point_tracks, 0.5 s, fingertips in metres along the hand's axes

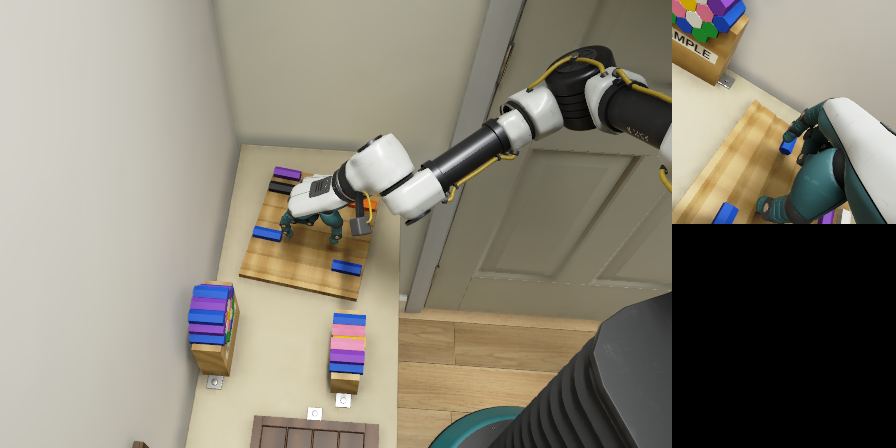R -43 19 1094, -3 57 82, -99 -13 6, 42, tips 15 8 125, 15 86 125, 6 43 74, -10 40 66, -22 40 59. Camera 1040, 2 -53 -85
0: (310.1, 191.4, 0.995)
1: (327.9, 236.2, 1.092)
2: (292.7, 231.3, 1.096)
3 thumb: (0.015, 0.008, 0.125)
4 index: (0.015, 0.086, 0.125)
5 middle: (0.006, 0.043, 0.074)
6 ring: (-0.010, 0.040, 0.066)
7 little: (-0.022, 0.040, 0.059)

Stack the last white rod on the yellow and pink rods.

0: (321.4, 143.4, 1.086)
1: (336.8, 189.0, 1.182)
2: (304.5, 183.3, 1.188)
3 thumb: (0.015, 0.007, 0.125)
5 middle: (0.006, 0.044, 0.074)
6 ring: (-0.010, 0.040, 0.065)
7 little: (-0.021, 0.040, 0.059)
